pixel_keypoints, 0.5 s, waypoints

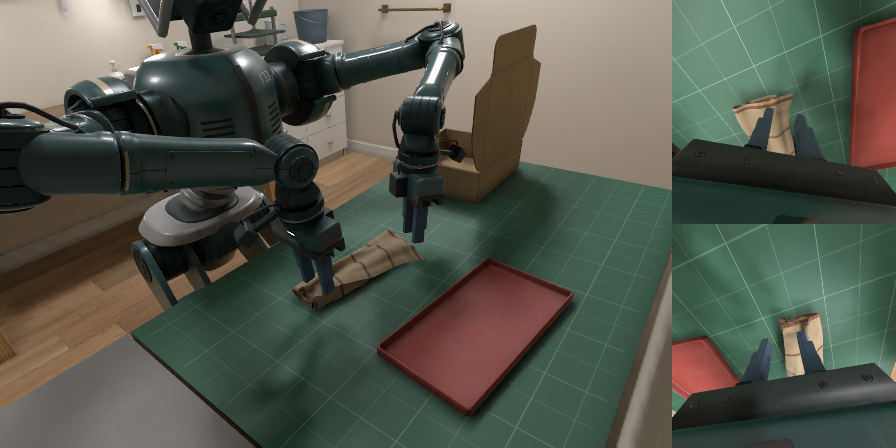R -29 87 683, 15 81 57, -69 -32 65, 36. L 140 13 790, 2 89 46, 26 44 -86, 30. Base. Camera 468, -6 -87 -49

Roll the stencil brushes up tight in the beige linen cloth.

R460487512 L578420488571523494579503490
